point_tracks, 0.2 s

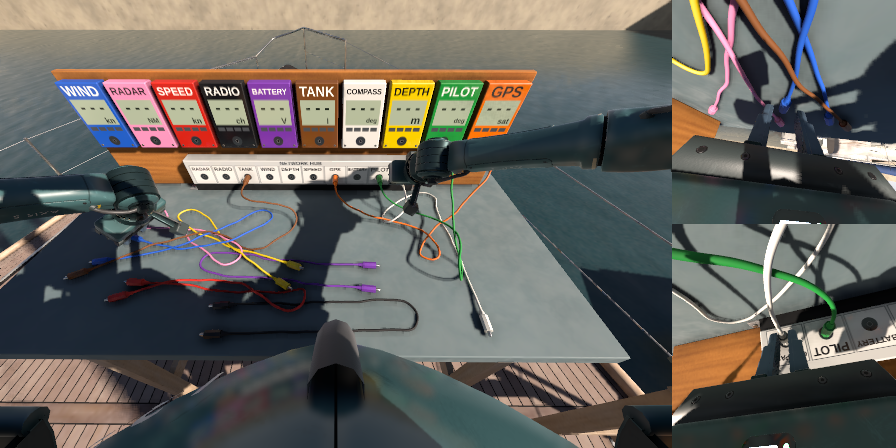R 177 -115 644, 1 0 100, -100 -1 1, 13. L -460 20 553, -59 38 71, -35 68 -65, 31. Base. Head 0 46. Camera 440, 0 -70 -72
0: (417.2, 169.7, 0.524)
1: (408.3, 179.7, 0.644)
2: (395.9, 179.5, 0.644)
10: (132.3, 209.9, 0.468)
11: (121.9, 240.0, 0.537)
12: (141.9, 224.4, 0.570)
base: (0.000, 0.000, 0.000)
head: (0.000, 0.801)

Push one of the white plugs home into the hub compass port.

0: (417.1, 169.0, 0.528)
1: (405.9, 178.1, 0.648)
2: (398.4, 178.0, 0.648)
10: (141.9, 218.0, 0.482)
11: (126.3, 243.7, 0.547)
12: (145.6, 228.1, 0.580)
